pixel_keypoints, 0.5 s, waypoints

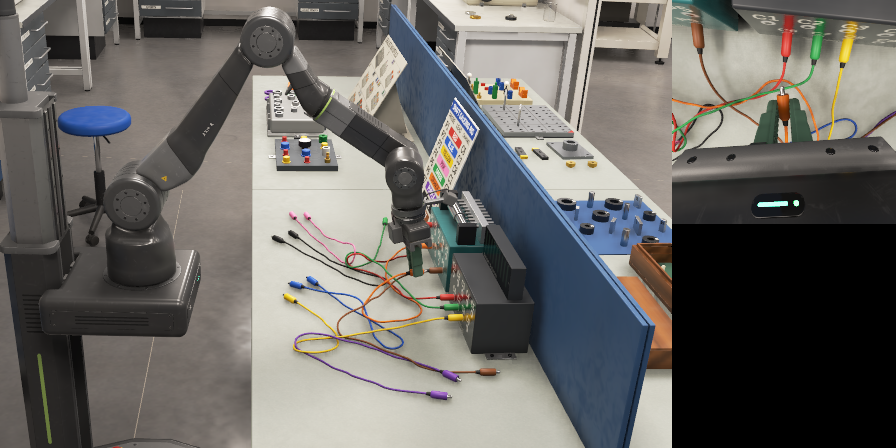R 166 93 1799, 14 88 45, 26 41 -87, 12. Base. Camera 1786, 3 -91 -41

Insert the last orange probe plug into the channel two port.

R598503500604576495605583501 B500500500
